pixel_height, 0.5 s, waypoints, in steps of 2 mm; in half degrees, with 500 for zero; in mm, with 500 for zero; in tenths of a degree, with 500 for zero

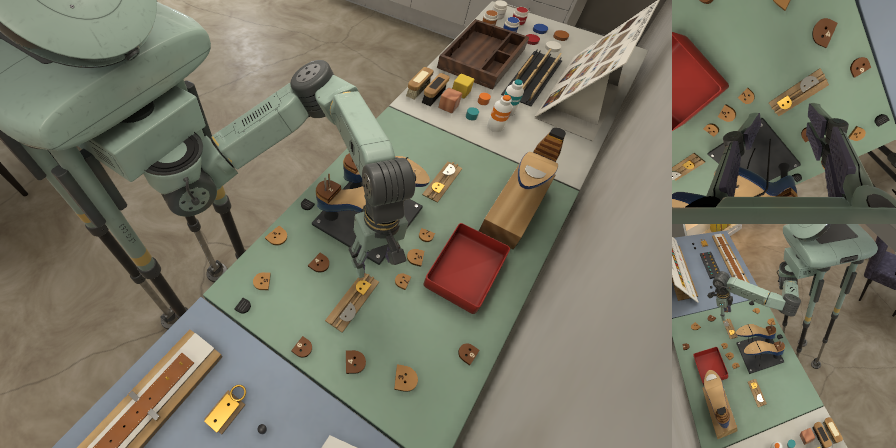R 79 748 438, -1 100 0, -94 -1 -34, 60. Base. Camera 1732, 0 82 58, 100 0 0

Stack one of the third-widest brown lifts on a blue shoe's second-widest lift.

R404349446499549499500 B500500500
